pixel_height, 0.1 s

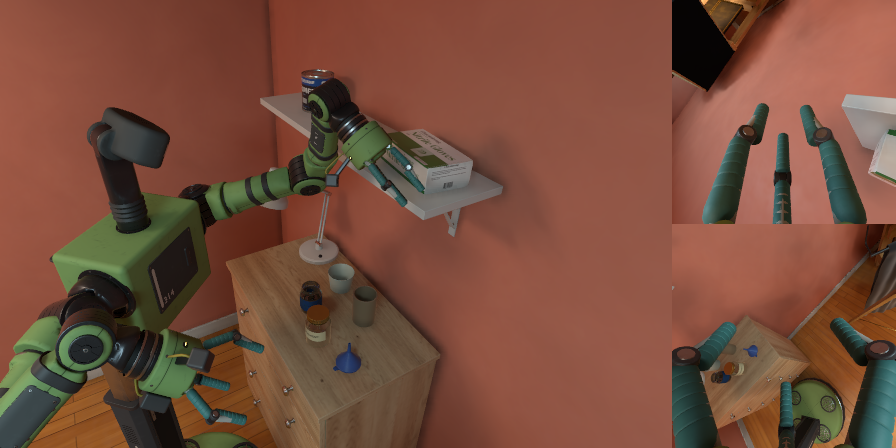R -126 554 395, 79 60 15, 18 1 -98, 102. L 141 374 678, 65 63 -43, -22 69 69, 40. Camera 1071, 1 55 84, 100 -2 0

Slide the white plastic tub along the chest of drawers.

R245384518500500500501 L396223632484505509494
